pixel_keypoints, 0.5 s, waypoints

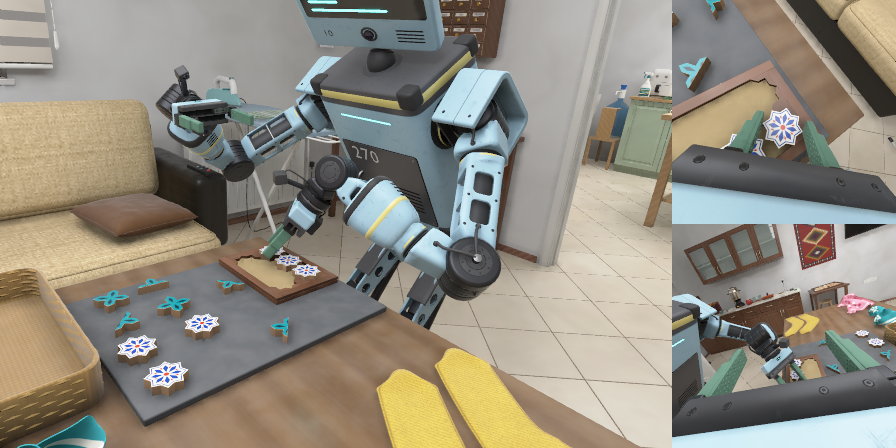R -232 -211 977, 70 35 -63, -71 27 -65, 110. L -134 46 988, -65 70 29, 4 -35 94, 56. Base. Camera 442, 6 -93 -35

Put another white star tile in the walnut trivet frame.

L472467499440517506432542491
